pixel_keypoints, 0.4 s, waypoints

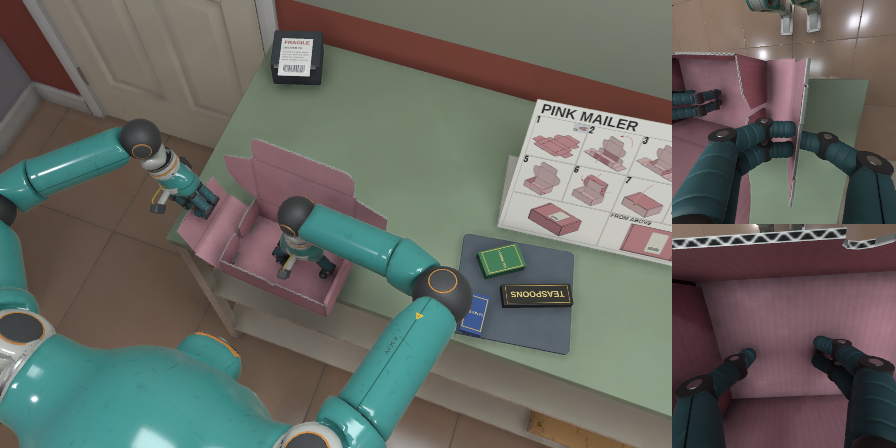R -64 89 1310, 2 44 90, -91 -37 20, 62, tips 0 -40 146, 12 40 146, -12 39 146. L -272 -25 1285, 32 54 78, -85 -19 49, 0, tips 0 19 128, 12 4 128, -12 4 128. Base. Camera 1232, -2 -44 -90

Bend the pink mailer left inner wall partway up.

R467530509485574509457556507t500508499i500494500m500494500 L364440489376484498385489501t500482488i500511492m500512491 B500500500
